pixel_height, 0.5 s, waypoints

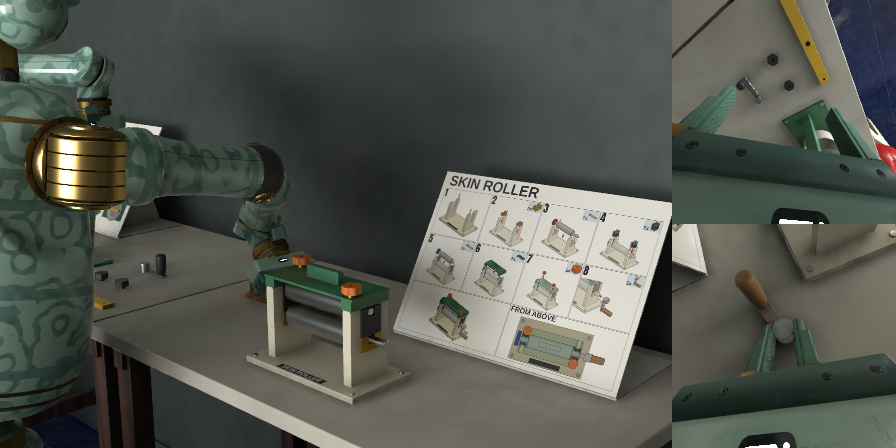R -67 529 1523, 42 67 -61, -83 0 -56, 23. L -478 314 1767, 1 100 -1, -100 1 1, 110. Base. Camera 547, 0 23 97, 100 1 0

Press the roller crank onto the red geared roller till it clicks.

R308276094501500502477 L098175233 B500500500
